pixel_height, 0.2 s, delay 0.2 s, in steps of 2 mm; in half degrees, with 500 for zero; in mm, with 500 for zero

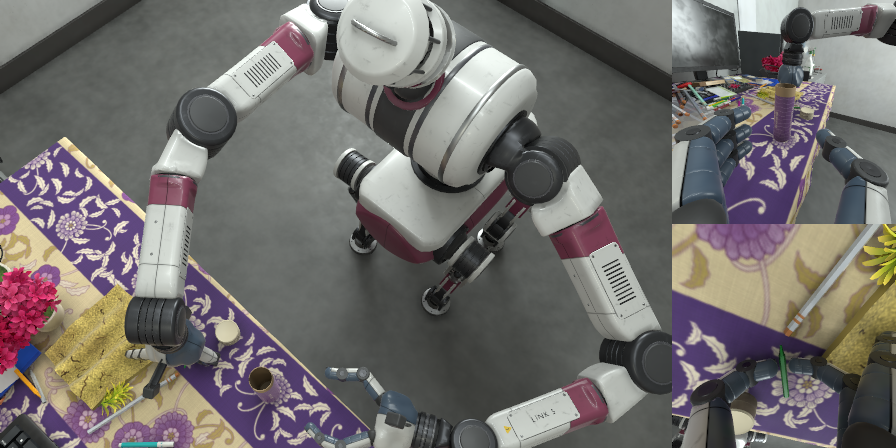R -281 1007 231, -5 100 0, -97 -5 23, 10, tips 0 -16 128, 23 100 131, 0 12 131, -23 102 129. L -25 922 137, -95 7 29, 29 0 96, 75, tips 0 47 145, 23 -45 147, 0 -45 147, -23 -45 147. Camera 1757, -1 90 45, 100 1 0

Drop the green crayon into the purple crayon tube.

R187356375500500500490t500505500i500503498m500492500r500500500 L325402418500500500501t500500500i500500500m500500500r500500500
